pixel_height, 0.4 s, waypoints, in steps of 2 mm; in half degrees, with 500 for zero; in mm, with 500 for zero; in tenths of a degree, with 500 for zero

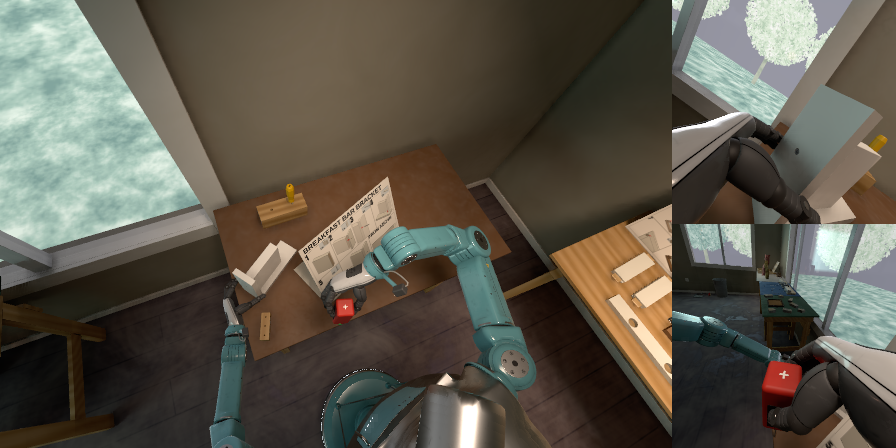R 73 765 151, -4 83 -56, -99 4 12, 36, tips 7 21 123, 23 70 126, 4 74 126. L -221 1062 283, 50 25 83, 85 1 -52, 96, tips 15 9 124, 21 -102 125, 4 -103 125. Base. Camera 1910, 7 89 45, 100 -7 0

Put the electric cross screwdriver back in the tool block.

R342310573500500500485t507534489i498481494m500488496 L238299431t500500500i500499500m500500500 B500500500
